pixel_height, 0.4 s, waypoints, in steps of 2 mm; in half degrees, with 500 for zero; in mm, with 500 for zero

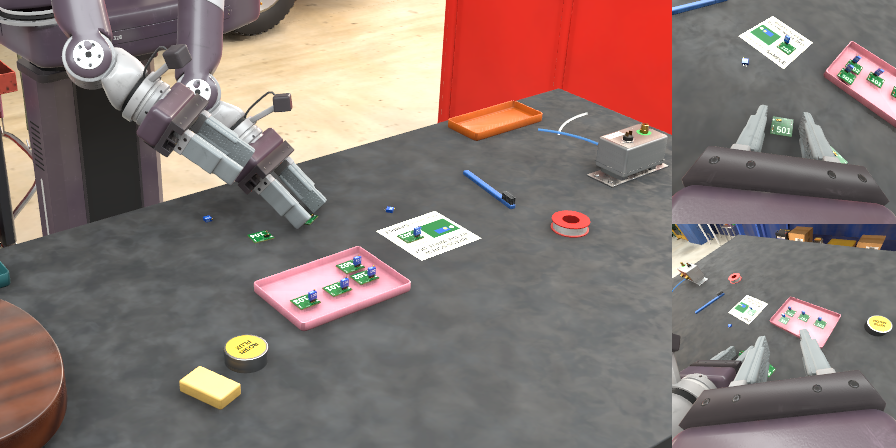R -118 581 1237, 83 53 -18, -22 1 -97, 44. L -29 706 1349, 70 65 -29, -38 0 -92, 46. Camera 1585, 1 48 88, 100 -2 0

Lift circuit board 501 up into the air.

R235161502 L306208439500500500460
